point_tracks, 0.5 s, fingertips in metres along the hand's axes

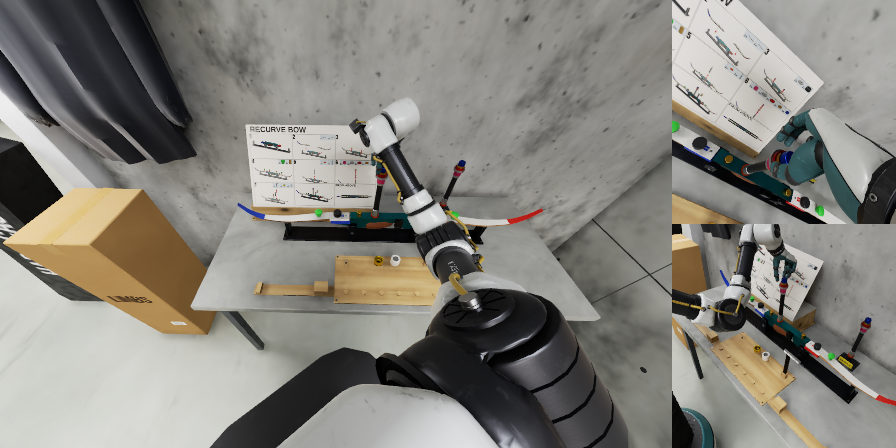R 136 -191 738, 0 68 73, 0 -73 68, 32, tips 15 23 125, 24 70 125, 6 70 125, -10 40 66, -21 39 59. Base. Head -34 47. Camera 756, 0 -68 -73
0: (381.6, 129.1, 0.649)
1: (377.1, 169.6, 0.720)
2: (375.2, 160.8, 0.755)
3 thumb: (0.015, 0.023, 0.125)
4 index: (0.024, 0.070, 0.125)
5 middle: (0.006, 0.070, 0.125)
6 ring: (-0.010, 0.040, 0.066)
7 little: (-0.021, 0.039, 0.059)
base: (0.000, 0.000, 0.000)
head: (-0.601, 0.820)

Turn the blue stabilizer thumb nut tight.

0: (396.0, 129.6, 0.649)
1: (390.4, 170.0, 0.720)
2: (387.2, 161.3, 0.754)
3 thumb: (0.016, 0.024, 0.124)
4 index: (0.024, 0.069, 0.125)
5 middle: (0.006, 0.068, 0.126)
6 ring: (-0.010, 0.040, 0.067)
base: (0.000, 0.000, 0.001)
